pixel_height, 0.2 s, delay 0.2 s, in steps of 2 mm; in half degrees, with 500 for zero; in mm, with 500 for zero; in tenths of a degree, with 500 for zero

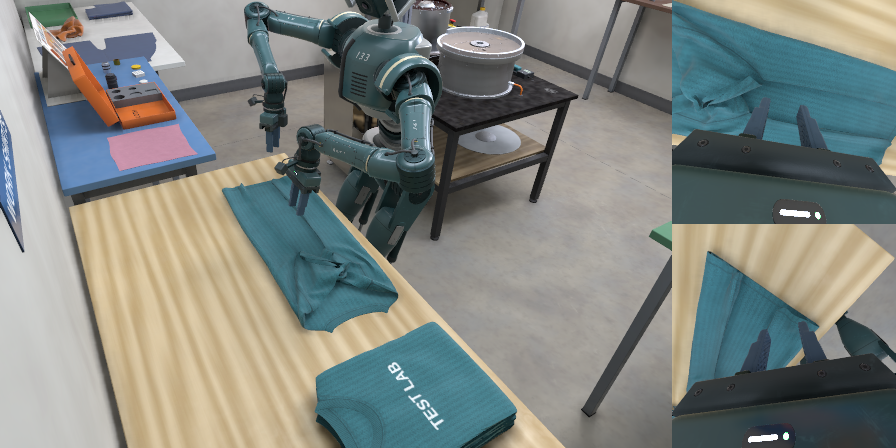R -192 816 1470, -5 99 -12, 31 13 94, 40. L -91 809 1118, -20 97 -11, -49 0 87, 39. Base. Camera 1751, 1 61 79, 100 -2 0

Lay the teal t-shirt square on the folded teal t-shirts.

R274142472503494497500 L288202473503500495500 B500500500
